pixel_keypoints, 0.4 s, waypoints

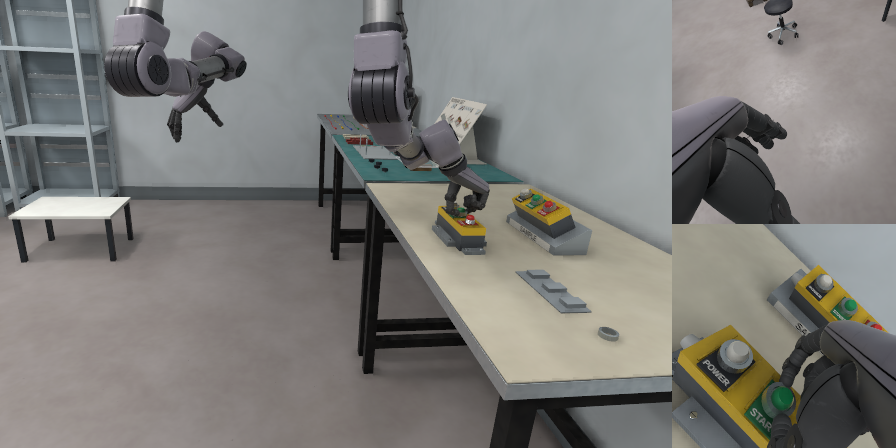R 319 -20 1136, -5 94 34, 94 -7 34, 13, tips 14 26 108, 22 64 109, 5 44 69, -11 40 61, -27 38 56. L -382 -266 1257, 19 76 63, 96 -27 4, 96, tips 15 12 123, 26 -105 124, 5 -106 125, -16 -106 122, -40 -102 103. Base. Camera 1211, 4 -94 -34

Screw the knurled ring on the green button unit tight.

R630417500619485508627487493t503509498i499492497m500500495r500501495l500501497 L346296500 B500500500
